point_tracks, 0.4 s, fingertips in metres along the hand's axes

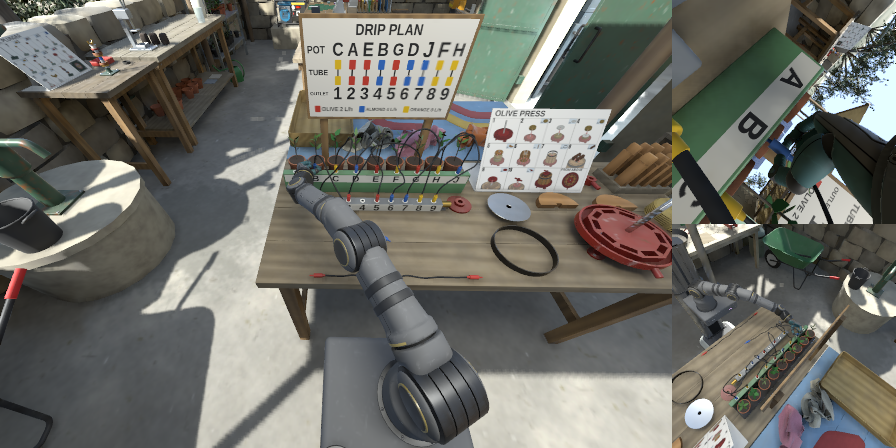R -71 -220 879, 63 -44 64, -77 -46 45, 1, tips 15 29 89, 16 48 91, 5 38 53. Base. Head 1 50. Camera 1491, 0 -64 -77
0: (291.6, 173.6, 0.803)
1: (318.0, 164.7, 0.874)
2: (313.8, 162.7, 0.884)
3 thumb: (0.015, 0.029, 0.089)
4 index: (0.016, 0.048, 0.091)
5 middle: (0.005, 0.038, 0.053)
base: (0.000, 0.000, 0.000)
head: (0.019, 0.874)

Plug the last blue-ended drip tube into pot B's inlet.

0: (291.8, 175.1, 0.808)
1: (318.0, 166.0, 0.879)
2: (314.1, 164.2, 0.888)
3 thumb: (0.016, 0.042, 0.082)
4 index: (0.019, 0.033, 0.081)
